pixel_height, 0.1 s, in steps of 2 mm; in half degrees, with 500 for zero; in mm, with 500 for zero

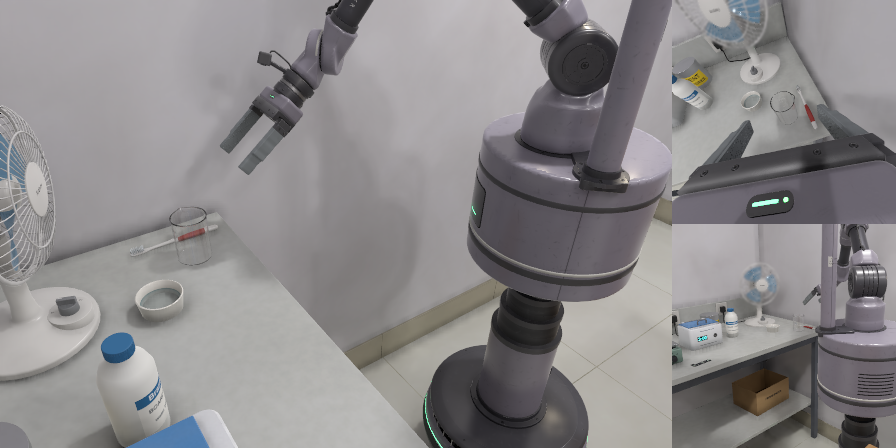R -194 439 929, -66 65 -38, -46 5 89, 110. Camera 1433, 0 54 84, 100 1 0

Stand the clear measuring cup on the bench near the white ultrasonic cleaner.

R227177478507501493500
